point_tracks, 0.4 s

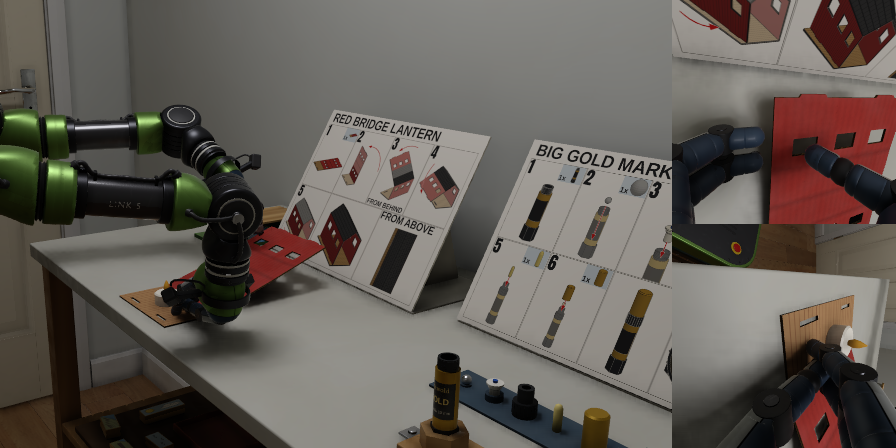R -213 147 1146, -46 49 74, -41 -86 31, 0, tips 0 30 137, 12 29 155, -12 28 155. L -143 20 1367, 47 87 18, 48 -8 -87, 32, tips 0 25 129, 12 -24 131, -12 -24 131. Base. Camera 1236, 2 -97 -26
0: (220.6, 286.9, 1.057)
1: (194.5, 327.3, 1.143)
2: (189.8, 315.3, 1.149)
3: (0.000, 0.030, 0.137)
4: (0.012, 0.029, 0.155)
5: (-0.012, 0.028, 0.155)
10: (221.2, 175.4, 1.346)
11: (260.4, 233.4, 1.345)
12: (249.1, 235.4, 1.390)
13: (0.000, 0.025, 0.129)
14: (0.012, -0.024, 0.131)
15: (-0.012, -0.024, 0.131)
base: (0.000, 0.000, 0.000)

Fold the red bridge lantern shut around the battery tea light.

0: (218.2, 293.3, 1.063)
1: (193.0, 335.5, 1.146)
2: (188.3, 323.6, 1.153)
3: (0.000, 0.034, 0.134)
4: (0.012, -0.001, 0.148)
5: (-0.012, -0.003, 0.147)
10: (221.2, 182.7, 1.384)
11: (263.9, 230.2, 1.347)
12: (257.7, 240.2, 1.392)
14: (0.012, -0.023, 0.131)
15: (-0.012, -0.023, 0.131)
